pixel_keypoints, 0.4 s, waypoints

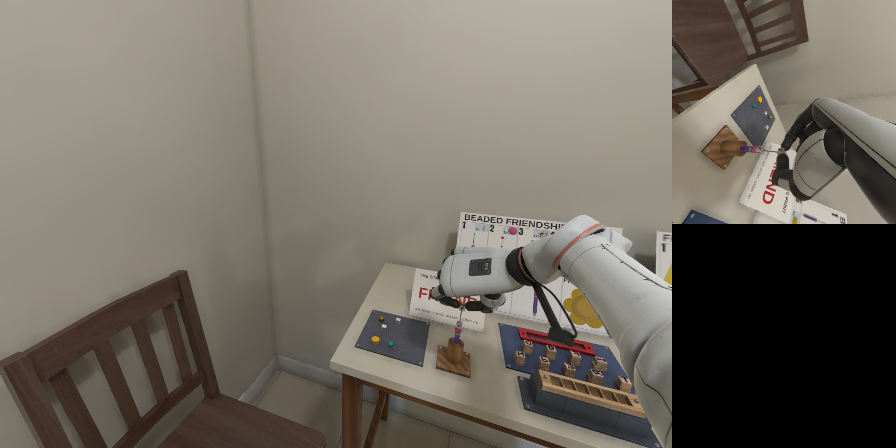R 284 184 655, 24 56 79, -92 -13 37, 0, tips 25 50 155, 26 80 157, 9 63 94, -14 59 83, -30 58 76. Base. Camera 540, 0 -95 -32

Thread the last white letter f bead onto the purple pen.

R629593505628625504619622504t500503499i500497498m500500500r500500500l501500500 B500500500
